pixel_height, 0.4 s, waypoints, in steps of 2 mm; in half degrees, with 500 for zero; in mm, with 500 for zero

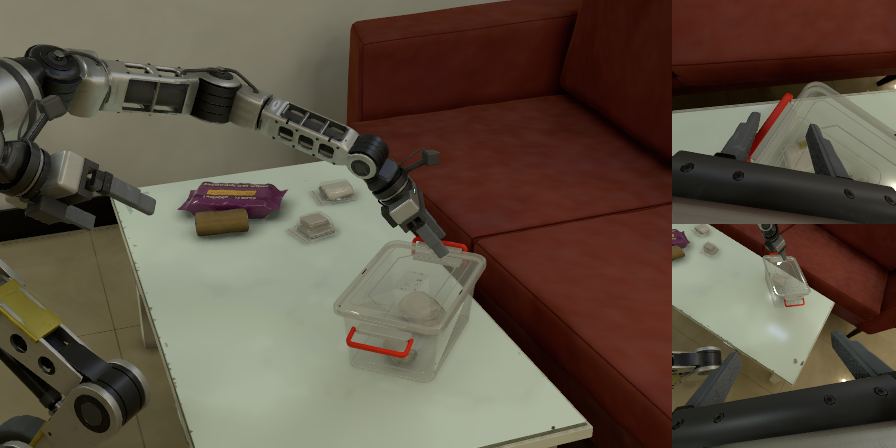R -291 527 1146, 61 64 47, 78 -39 -49, 110. L 167 804 1598, 61 79 0, -1 0 -100, 57. Camera 1338, -1 43 90, 100 2 0

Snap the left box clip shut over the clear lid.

R115212405500500501500 L436254256511500503485
